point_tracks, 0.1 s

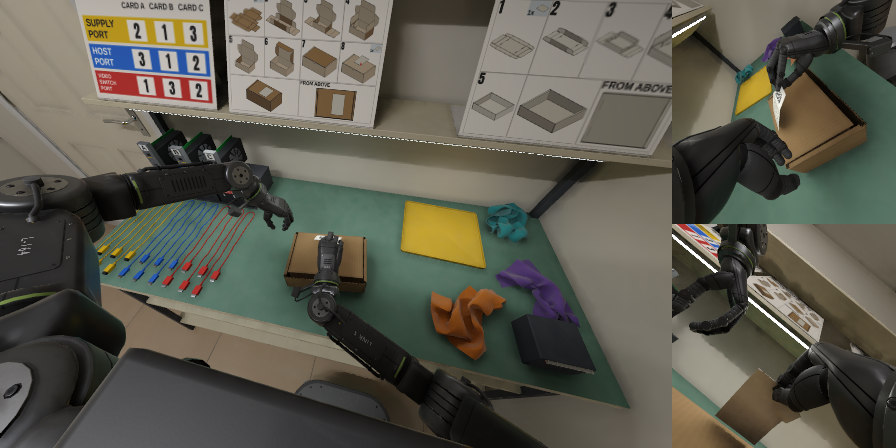R -25 47 652, 7 -36 93, 4 -93 -36, 0, tips 12 35 104, 17 43 106, 3 44 104, -10 38 101, -23 40 92. L -175 8 683, -14 65 75, -99 -2 -16, 19, tips 12 -23 104, 18 -55 105, 4 -55 105, -11 -56 102, -24 -58 92. Base. Head 13 50. Camera 696, 0 -64 -77
0: (321.3, 260.4, 0.540)
1: (326.4, 242.2, 0.655)
2: (326.6, 236.0, 0.648)
3: (0.012, 0.035, 0.104)
4: (0.017, 0.043, 0.106)
5: (0.003, 0.044, 0.104)
6: (-0.010, 0.038, 0.101)
7: (-0.023, 0.040, 0.092)
10: (275.1, 196.9, 0.593)
11: (271.0, 225.7, 0.679)
12: (284.3, 225.9, 0.686)
13: (0.012, -0.023, 0.104)
14: (0.018, -0.055, 0.105)
15: (0.004, -0.055, 0.105)
16: (-0.011, -0.056, 0.102)
17: (-0.024, -0.058, 0.092)
base: (0.000, 0.000, 0.000)
head: (0.231, 0.871)

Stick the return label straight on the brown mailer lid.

0: (322.7, 256.1, 0.530)
1: (325.9, 237.7, 0.644)
2: (325.8, 231.4, 0.637)
3: (0.014, 0.049, 0.098)
4: (0.016, 0.035, 0.102)
5: (0.004, 0.040, 0.102)
7: (-0.023, 0.041, 0.092)
10: (275.1, 196.8, 0.593)
11: (271.0, 225.7, 0.680)
12: (284.3, 225.9, 0.686)
14: (0.018, -0.056, 0.105)
16: (-0.011, -0.057, 0.102)
head: (0.230, 0.870)
